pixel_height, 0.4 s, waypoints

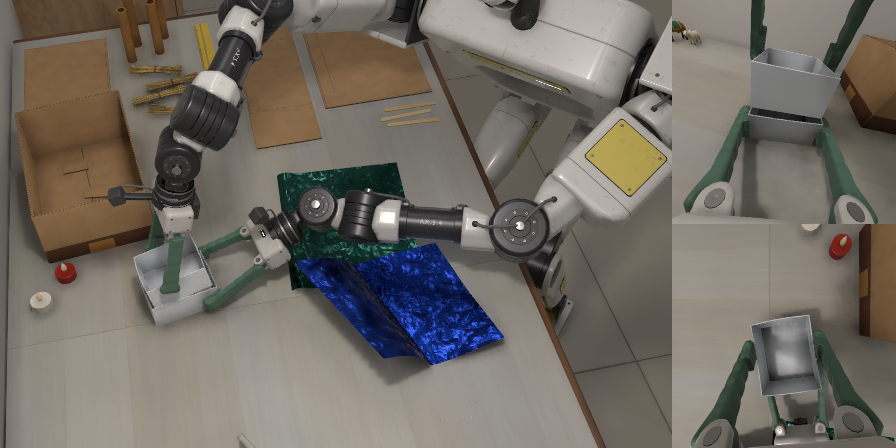R -338 1321 1083, -25 96 -14, -38 4 93, 89. L -279 1395 1108, -87 35 -36, -38 0 92, 99. Camera 1422, -2 75 66, 100 3 0

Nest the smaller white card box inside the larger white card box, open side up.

R165266092500500510495 L202278028500500500493
